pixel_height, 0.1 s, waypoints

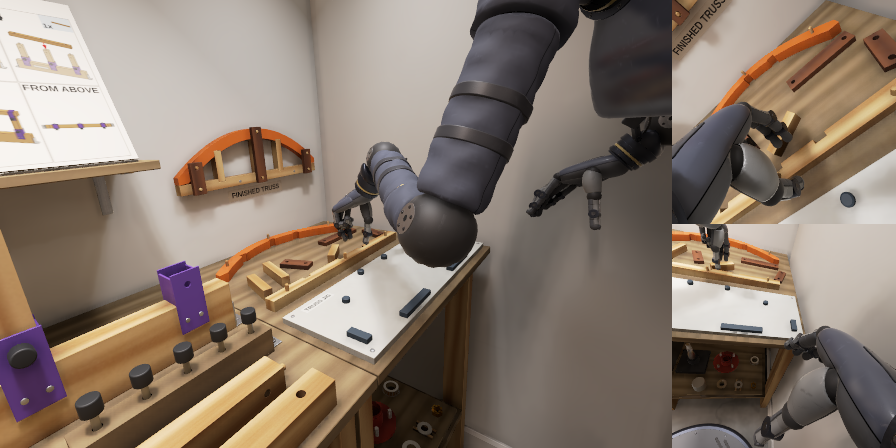R 444 196 631, -35 93 -15, -49 -4 87, 96, tips 15 -12 123, 21 106 124, 4 106 125, -13 107 122, -28 104 102. L 33 259 772, 1 100 0, 72 0 -69, 44, tips 15 -17 124, 24 -75 125, 6 -76 125, -10 -40 66, -21 -39 60. Camera 327, -2 28 96, 100 7 0

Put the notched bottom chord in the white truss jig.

R561216130500501500500 L349244051499490501489t501490499i500505500m500505499r500500499l500500500
